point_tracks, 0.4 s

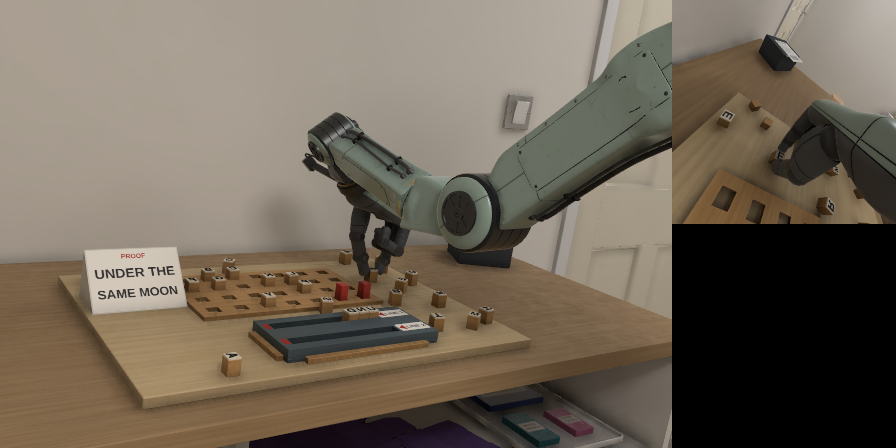R 68 76 1311, -11 97 22, 87 -1 49, 5, tips 20 38 148, 22 72 151, 8 54 76, -14 52 68. Camera 398, 12 -97 -22
0: (380.5, 200.6, 1.285)
1: (366.4, 264.7, 1.305)
2: (378.1, 264.2, 1.317)
3: (0.020, 0.038, 0.148)
4: (0.022, 0.072, 0.151)
5: (0.008, 0.054, 0.076)
6: (-0.014, 0.052, 0.068)

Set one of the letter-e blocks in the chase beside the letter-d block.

0: (380.8, 198.7, 1.284)
1: (364.4, 263.0, 1.302)
2: (380.7, 262.3, 1.319)
3: (0.020, 0.030, 0.149)
4: (0.021, 0.080, 0.151)
5: (0.008, 0.054, 0.078)
6: (-0.014, 0.051, 0.071)
